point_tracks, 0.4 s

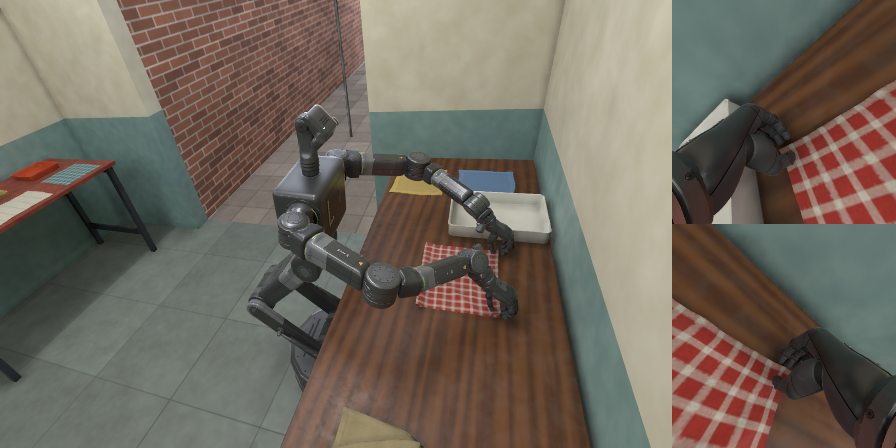R 522 274 1168, 8 82 57, 95 12 -30, 19, tips 15 29 124, 21 63 125, 4 64 125, -12 64 122, -27 66 109. L 616 105 1380, 10 78 62, -95 -12 30, 19, tips 15 -30 124, 21 -64 125, 4 -64 125, -13 -64 122, -27 -66 109. Base. Camera 986, -13 -80 -58
0: (504.3, 280.8, 1.100)
1: (490.7, 306.9, 1.174)
2: (503.9, 309.2, 1.162)
3: (0.015, 0.029, 0.124)
4: (0.021, 0.063, 0.125)
5: (0.004, 0.064, 0.125)
6: (-0.012, 0.064, 0.122)
7: (-0.027, 0.066, 0.109)
10: (503.1, 226.1, 1.305)
11: (491.7, 249.8, 1.385)
12: (502.7, 251.2, 1.374)
13: (0.015, -0.030, 0.124)
14: (0.021, -0.064, 0.125)
15: (0.004, -0.064, 0.125)
16: (-0.013, -0.064, 0.122)
17: (-0.027, -0.066, 0.109)
base: (0.000, 0.000, 0.000)

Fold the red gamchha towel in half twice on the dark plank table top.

0: (507.5, 281.3, 1.097)
1: (493.3, 307.5, 1.172)
2: (510.1, 310.1, 1.156)
3: (0.015, 0.024, 0.124)
4: (0.021, 0.069, 0.126)
5: (0.004, 0.070, 0.125)
6: (-0.012, 0.070, 0.122)
7: (-0.027, 0.072, 0.109)
10: (505.4, 226.4, 1.303)
11: (493.3, 250.2, 1.384)
12: (507.4, 251.7, 1.368)
13: (0.015, -0.024, 0.124)
14: (0.021, -0.070, 0.125)
15: (0.004, -0.069, 0.125)
16: (-0.013, -0.070, 0.122)
17: (-0.027, -0.072, 0.109)
